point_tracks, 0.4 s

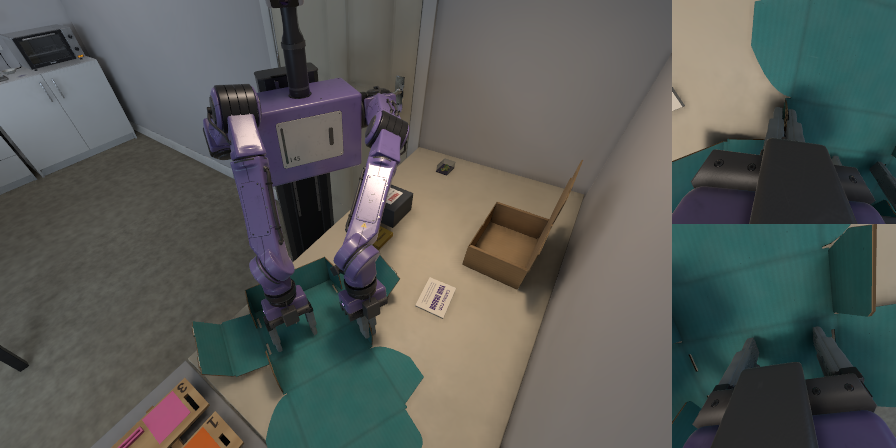R -97 270 761, 18 87 47, -89 34 -29, 79. L 74 246 738, 16 86 49, -89 34 -30, 7. Base. Camera 725, -6 -73 -68
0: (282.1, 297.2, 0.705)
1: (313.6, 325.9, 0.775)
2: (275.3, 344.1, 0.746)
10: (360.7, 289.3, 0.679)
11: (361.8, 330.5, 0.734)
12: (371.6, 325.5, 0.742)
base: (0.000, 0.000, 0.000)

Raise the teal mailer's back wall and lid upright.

0: (282.2, 301.8, 0.712)
1: (313.7, 329.3, 0.784)
2: (275.4, 347.8, 0.755)
10: (356.7, 282.2, 0.682)
11: (360.4, 324.4, 0.734)
12: (367.8, 320.7, 0.740)
